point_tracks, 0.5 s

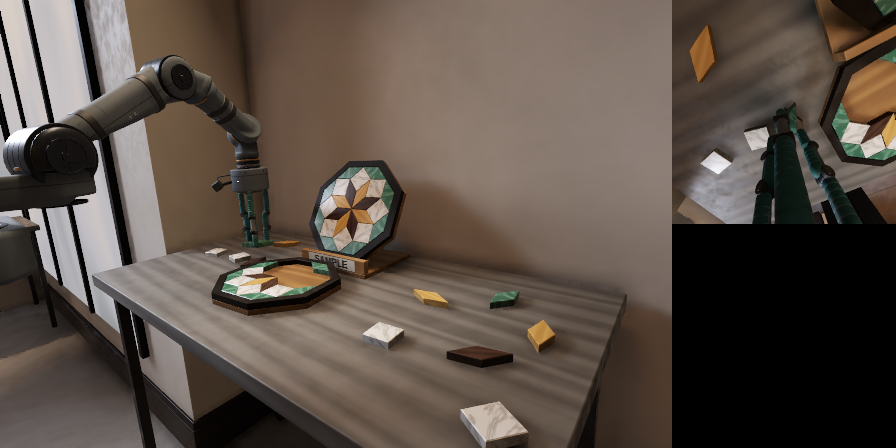R -225 40 1065, 7 97 21, 89 4 -46, 41. Base. Camera 317, -6 -98 -21
0: (251.2, 195.4, 1.039)
1: (247.8, 236.5, 1.079)
2: (264.8, 237.6, 1.051)
base: (0.000, 0.000, 0.000)

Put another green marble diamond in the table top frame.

0: (278.2, 198.4, 0.966)
1: (275.2, 242.0, 1.008)
2: (290.7, 244.3, 0.973)
